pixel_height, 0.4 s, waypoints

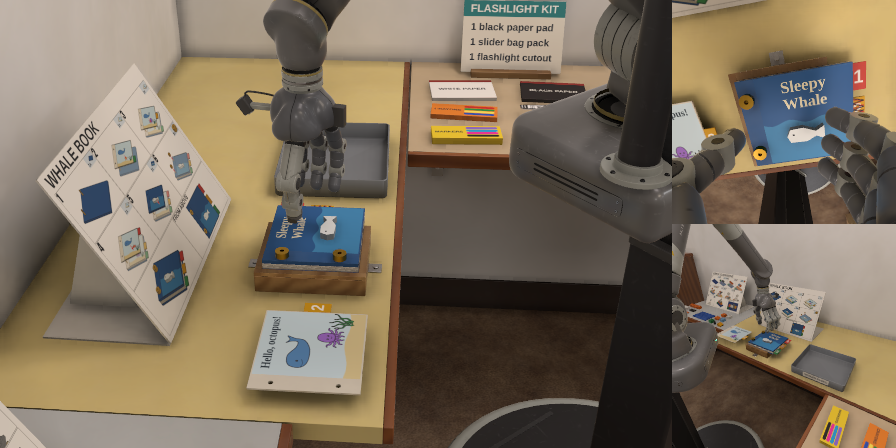R -54 663 1186, 0 100 0, 31 0 95, 80, tips 0 -53 176, 30 50 178, 0 50 178, -30 50 178. Base. Camera 804, -1 52 85, 100 1 0

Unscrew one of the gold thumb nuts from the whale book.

R309197135500521500484t500510500i500490500m500490500r500490500 B500500500
